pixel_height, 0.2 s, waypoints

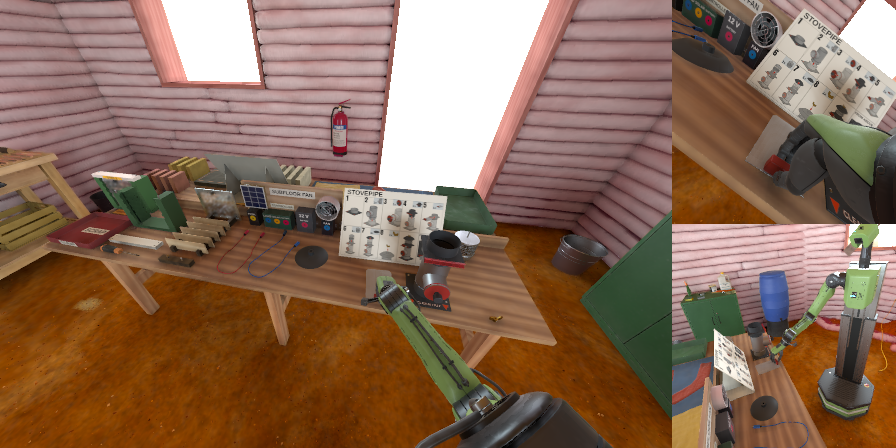R 164 710 515, 2 99 17, 12 -17 98, 10, tips 15 34 124, 23 59 125, 7 59 125, -10 41 58. Base. Head -26 36. Camera 732, 0 59 81, 100 0 0

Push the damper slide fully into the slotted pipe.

R380293034500501500490t502521492i498489496m499490496r500500498 B500500500
